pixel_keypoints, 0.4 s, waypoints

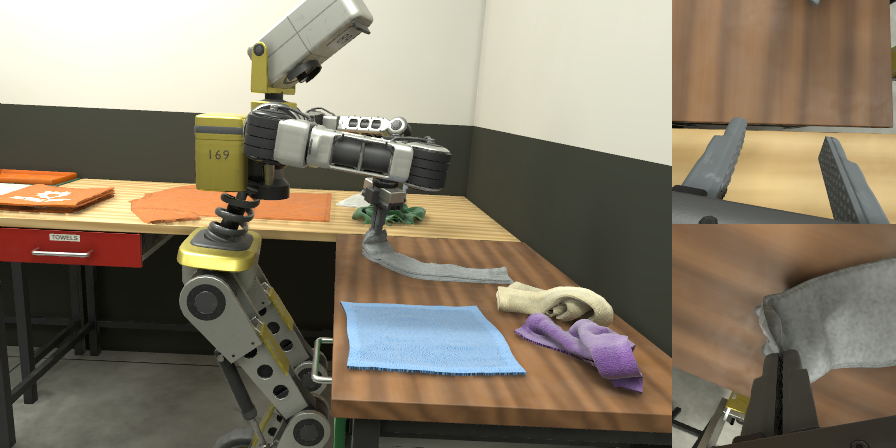R 103 14 1377, -14 92 37, 52 39 -76, 2. L 165 -85 1586, -12 96 -25, -98 -8 17, 55. Base. Camera 1184, 5 -97 -22

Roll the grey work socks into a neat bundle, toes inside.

R562451467545509480548514485 L559398500 B500500500
